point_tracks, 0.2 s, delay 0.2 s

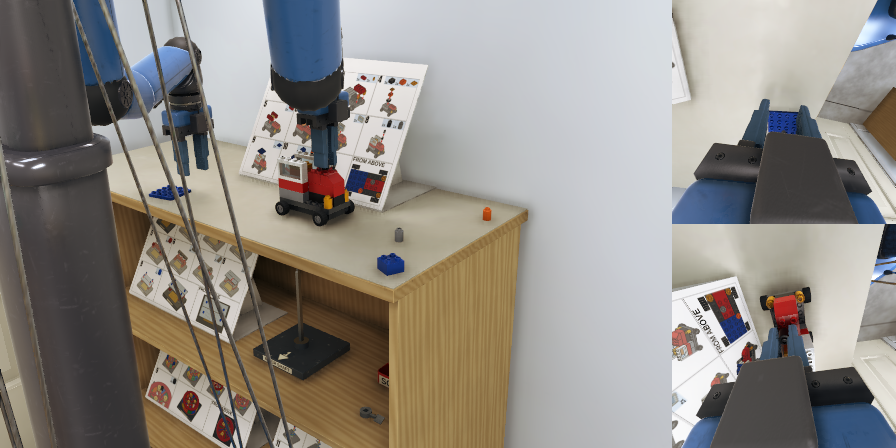R -20 -121 1267, 3 93 36, -64 30 -71, 14. L -297 -119 1398, 3 93 36, -61 30 -74, 40. Base. Camera 458, -3 -93 -36
0: (322.0, 94.5, 1.223)
1: (330.3, 156.3, 1.279)
2: (318.4, 160.5, 1.255)
10: (185.6, 108.0, 1.355)
11: (180.6, 169.0, 1.376)
12: (202.8, 162.1, 1.420)
base: (0.000, 0.000, 0.000)

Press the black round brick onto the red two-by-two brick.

0: (322.0, 96.9, 1.225)
1: (327.9, 159.4, 1.276)
2: (320.8, 161.8, 1.261)
10: (185.7, 108.0, 1.355)
11: (180.6, 169.0, 1.376)
12: (202.8, 162.1, 1.420)
